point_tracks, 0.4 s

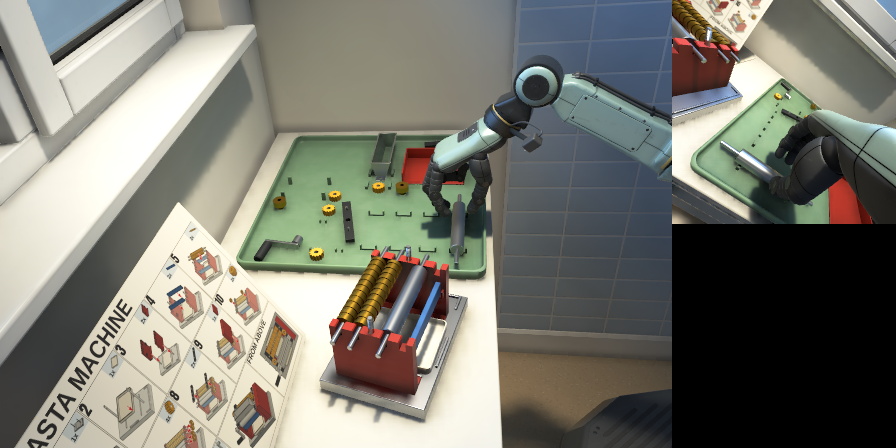R 225 -35 1107, 11 80 59, -98 -2 22, 29, tips 19 32 149, 31 80 150, 8 80 150, -13 48 80. Base. Camera 720, -11 -80 -59
0: (458.0, 146.9, 1.037)
1: (471.3, 204.3, 1.102)
2: (444.0, 203.9, 1.113)
3: (0.019, 0.032, 0.149)
4: (0.031, 0.080, 0.150)
5: (0.008, 0.080, 0.150)
6: (-0.013, 0.048, 0.080)
base: (0.000, 0.000, 0.000)

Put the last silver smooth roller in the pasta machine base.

0: (458.1, 147.7, 1.038)
1: (471.3, 204.9, 1.103)
2: (444.1, 204.5, 1.114)
4: (0.031, 0.079, 0.150)
5: (0.008, 0.080, 0.149)
6: (-0.013, 0.048, 0.079)
